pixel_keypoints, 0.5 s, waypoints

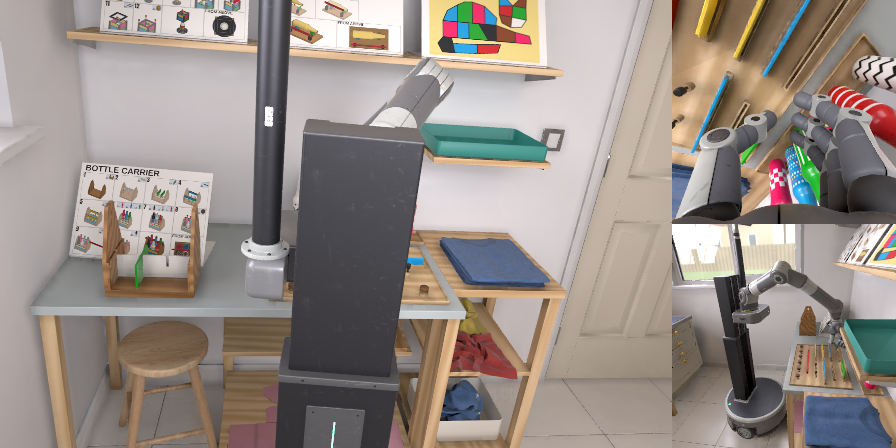R 52 -32 1819, -15 84 53, -58 -50 64, 19, tips 0 -22 175, 30 21 178, 0 21 178, -30 20 178. Base. Camera 814, 9 -92 -38

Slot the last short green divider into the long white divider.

R540454521539505519533493525t500500500i500500500m500500500r500500500 B500500500
